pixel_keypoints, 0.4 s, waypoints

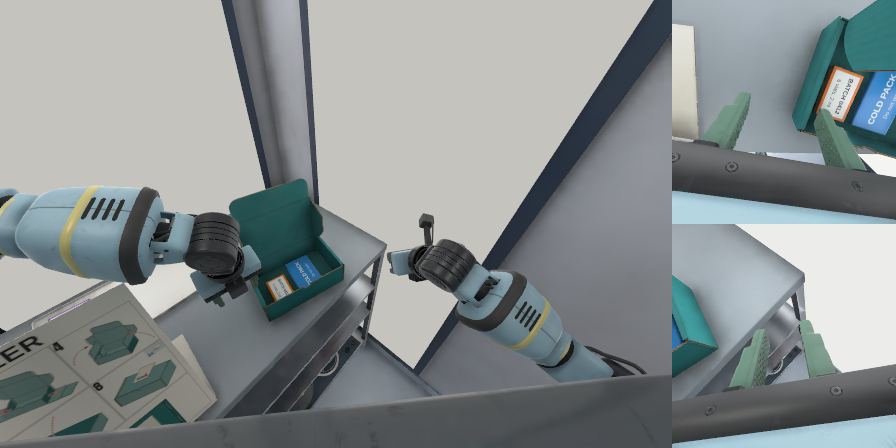R 163 85 622, -15 6 99, 98 -14 15, 32. L -218 148 527, -16 58 80, 78 -43 46, 66. Base. Head -5 42. Camera 599, 0 -74 -67

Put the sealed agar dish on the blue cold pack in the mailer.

R584553500552549500570544500 L349551513382572513345612494 B500500500
